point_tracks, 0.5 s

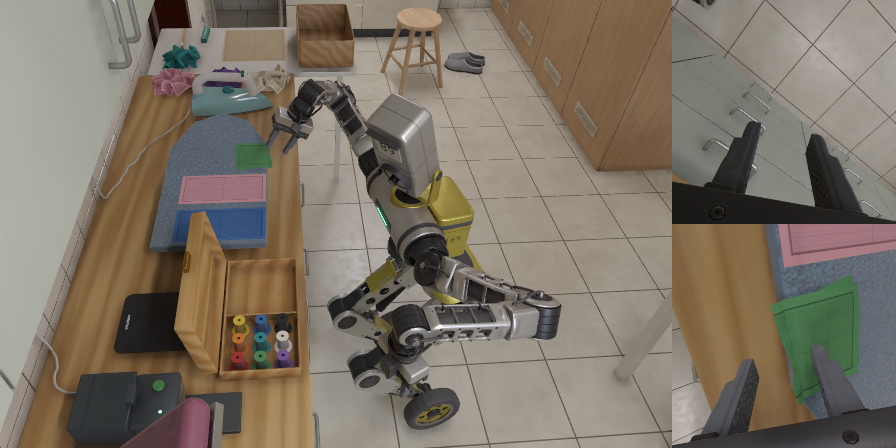R -174 -230 1671, -51 64 58, -85 -26 -46, 46. L 130 334 1181, -3 71 70, 53 61 -60, 40. Base. Camera 1128, 3 -71 -70
0: (295.5, 115.8, 1.602)
1: (286.4, 149.4, 1.686)
2: (266.7, 142.3, 1.656)
10: (403.0, 349.9, 1.097)
11: (405.1, 392.5, 1.163)
12: (388.2, 370.4, 1.199)
base: (0.000, 0.000, 0.000)

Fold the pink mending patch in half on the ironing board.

0: (274.9, 116.9, 1.552)
1: (273.9, 152.4, 1.640)
2: (252.0, 147.6, 1.618)
10: (402.9, 349.8, 1.097)
11: (405.0, 392.3, 1.163)
12: (388.2, 370.2, 1.199)
